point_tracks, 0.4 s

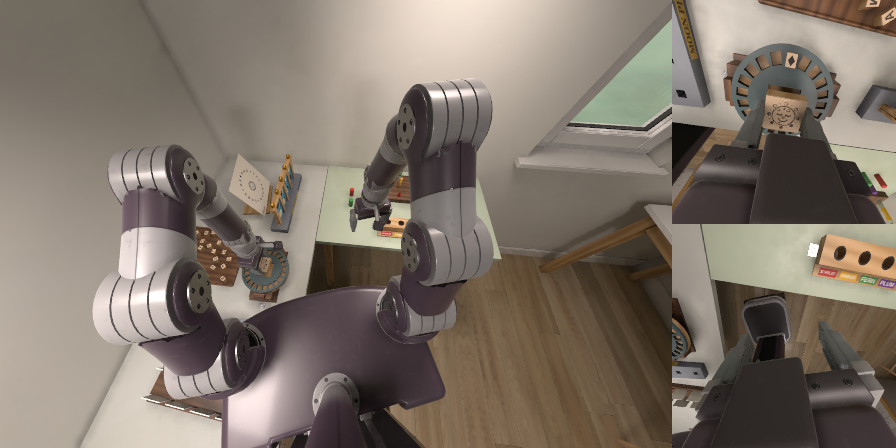R 107 -2 743, 0 52 86, 97 -20 12, 94. L -258 137 771, 0 51 86, 11 -85 51, 51. Base. Camera 1644, 0 -52 -86
0: (372.3, 200.8, 0.640)
1: (350.5, 226.0, 0.736)
2: (383.4, 219.2, 0.750)
10: (248.3, 248.4, 0.667)
11: (262.8, 253.3, 0.789)
12: (257.1, 272.8, 0.753)
base: (0.000, 0.000, 0.000)

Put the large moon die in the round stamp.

0: (372.2, 200.7, 0.640)
1: (350.5, 225.9, 0.736)
2: (383.4, 219.1, 0.750)
10: (251.7, 252.0, 0.688)
11: (264.7, 257.9, 0.806)
12: (259.9, 274.3, 0.775)
base: (0.000, 0.000, -0.001)
